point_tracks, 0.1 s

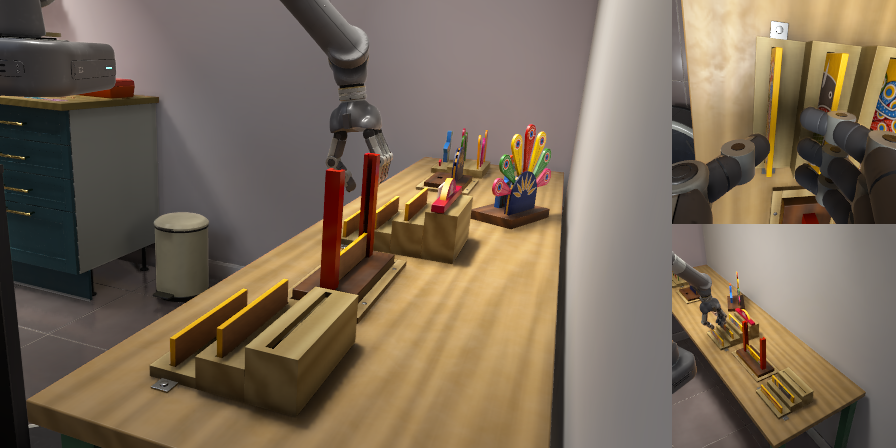R 55 -95 1300, 11 97 21, 94 -3 -33, 25, tips 0 -25 175, 30 23 178, 0 23 178, -30 23 178. Base. Camera 386, 6 -96 -28
0: (354.7, 125.5, 1.274)
1: (350.4, 180.7, 1.308)
2: (369.8, 179.6, 1.293)
3: (0.000, -0.025, 0.175)
4: (0.030, 0.023, 0.178)
5: (0.000, 0.023, 0.178)
6: (-0.030, 0.023, 0.178)
base: (0.000, 0.000, 0.000)

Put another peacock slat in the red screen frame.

0: (353.7, 140.7, 1.287)
1: (349.9, 194.8, 1.320)
2: (368.8, 194.0, 1.304)
base: (0.000, 0.000, 0.001)
